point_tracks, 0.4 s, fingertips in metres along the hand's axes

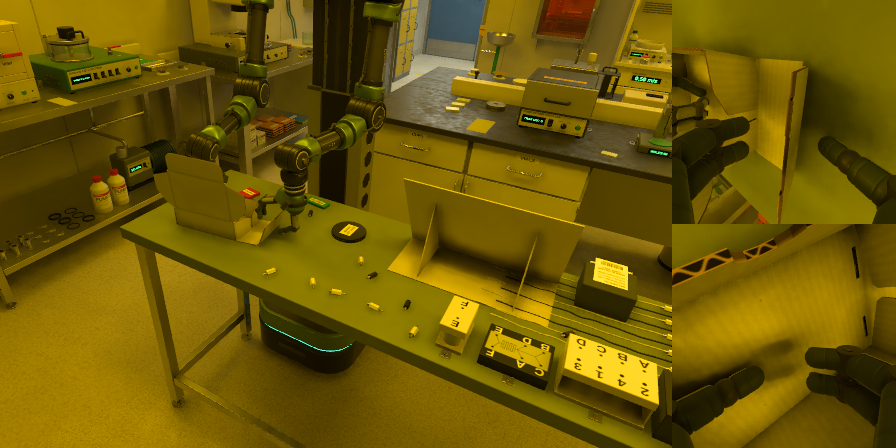R -375 -11 1421, 27 93 23, 69 -2 -72, 31, tips 0 -24 128, 12 25 130, -12 25 131. L -192 -3 1353, -57 56 60, 73 68 5, 58, tips 0 38 139, 12 -37 140, -12 -37 140. Base. Camera 1608, 4 -85 -52
0: (202.2, 182.9, 1.393)
1: (211.1, 219.7, 1.440)
2: (219.4, 219.2, 1.403)
3 thumb: (0.000, -0.024, 0.128)
4 index: (0.012, 0.025, 0.130)
5 middle: (-0.012, 0.025, 0.131)
10: (291.0, 197.9, 1.281)
11: (280.1, 230.7, 1.355)
12: (260.9, 213.0, 1.351)
13 thumb: (0.000, 0.038, 0.139)
14 index: (0.012, -0.037, 0.140)
15 middle: (-0.012, -0.037, 0.140)
base: (0.000, 0.000, 0.000)

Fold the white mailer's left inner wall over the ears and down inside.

0: (203.0, 185.6, 1.398)
1: (211.6, 222.3, 1.446)
2: (221.2, 221.6, 1.403)
3 thumb: (0.000, -0.033, 0.134)
10: (282.1, 200.0, 1.295)
11: (271.4, 231.8, 1.369)
12: (254.1, 216.1, 1.366)
13 thumb: (0.000, 0.036, 0.138)
14 index: (0.012, -0.037, 0.141)
15 middle: (-0.012, -0.036, 0.140)
